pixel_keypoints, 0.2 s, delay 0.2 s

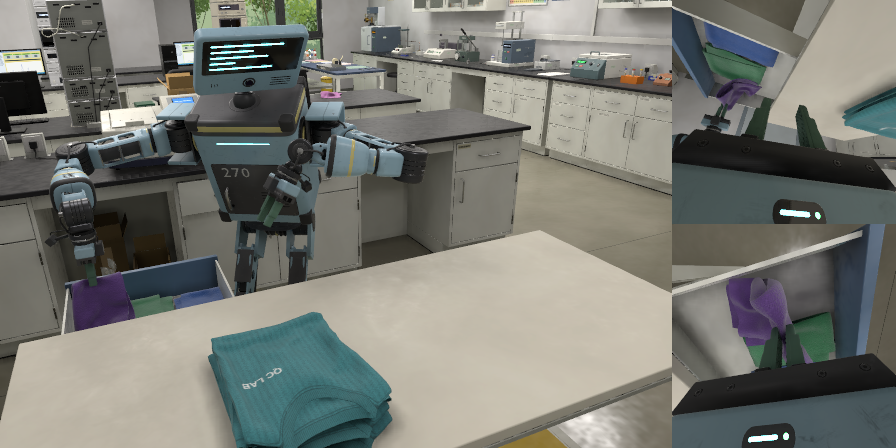R -696 162 1518, 4 93 36, -37 -32 87, 7. L -194 -12 1452, -47 88 5, 51 31 -80, 36. Base. Camera 1516, -3 -93 -37

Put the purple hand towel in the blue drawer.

R254546544262603546262599540 L449434500 B500500500
